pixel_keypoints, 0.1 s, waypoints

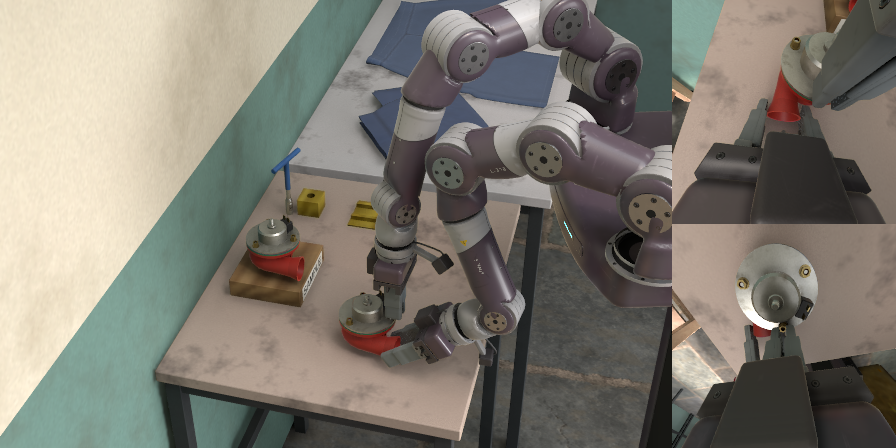R 102 147 1808, 3 81 59, 33 -56 75, 8. L 103 215 1810, -73 35 59, 35 -55 75, 46. Base. Camera 1269, -3 -81 -59

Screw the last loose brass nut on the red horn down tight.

R556547498550632502560626494 L613652500563667499553699502 B500500501
